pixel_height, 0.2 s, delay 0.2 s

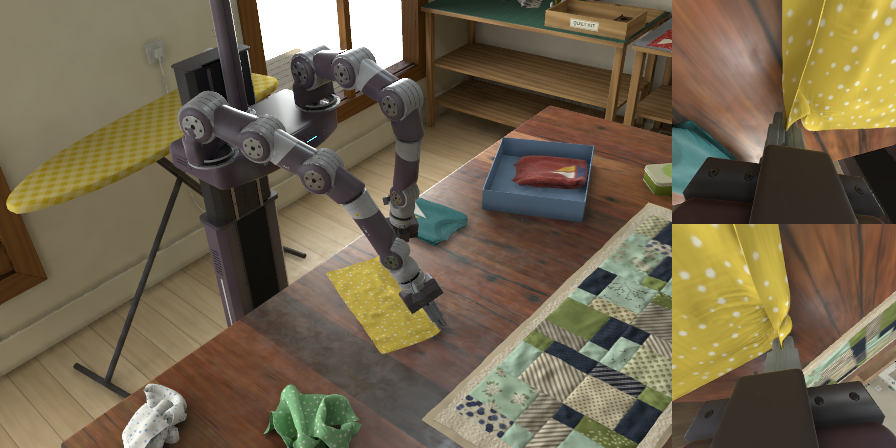R 164 1186 1266, 47 86 -20, 86 -39 32, 3. L 78 1189 1576, -12 99 12, -98 -9 -20, 5. Base. Camera 1214, -5 56 83, 100 9 0

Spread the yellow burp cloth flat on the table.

R438321029500500500510 L395251026500499499515 B500500500
